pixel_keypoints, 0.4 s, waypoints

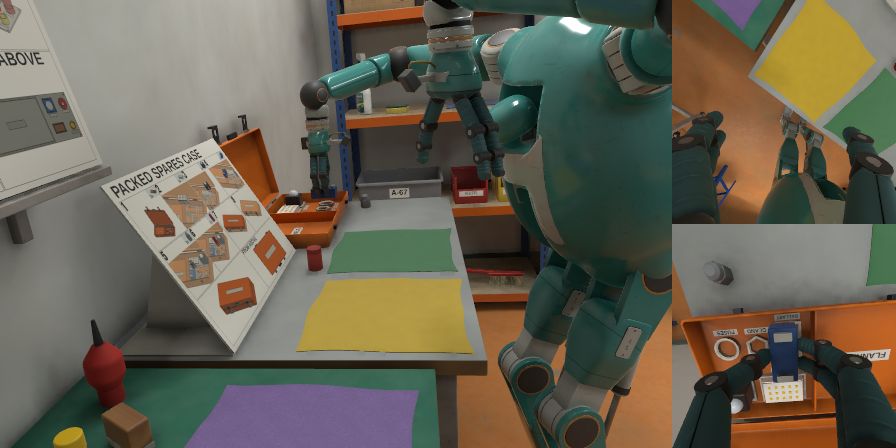R -32 -99 1372, 10 95 30, -17 31 -94, 25, tips 0 -21 146, 12 21 147, -12 21 147. L 167 -90 738, 10 95 30, -45 -23 87, 126, tips 0 75 145, 12 -74 147, -12 -74 147. Base. Camera 400, -9 -95 -30

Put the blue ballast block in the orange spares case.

R477385499483450495481454505t500509497i500492498m500493498 L614272500 B500500500
